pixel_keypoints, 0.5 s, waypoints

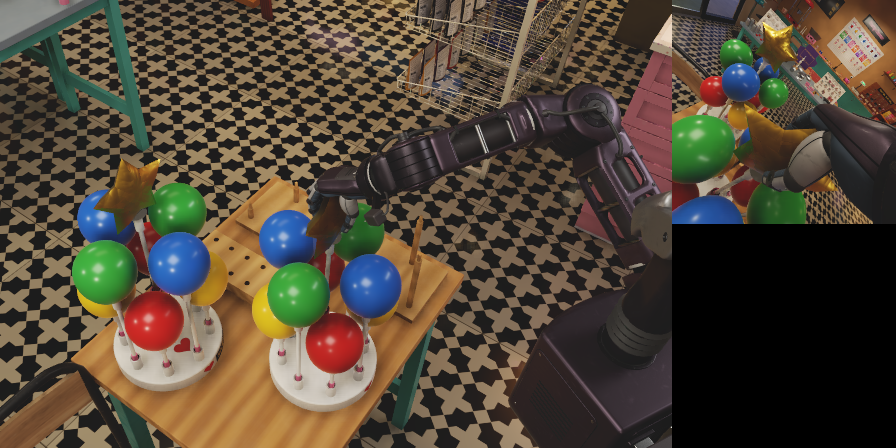R -10 -9 1037, -15 63 77, -85 -48 23, 36, tips 13 12 105, 18 60 105, 3 61 105, -10 59 102, -23 57 92. Base. Camera 1204, 4 -67 -74

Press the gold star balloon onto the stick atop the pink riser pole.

R503415507504503508482485505t501518497i500492498m500495500r500499500l501499500 B500500500
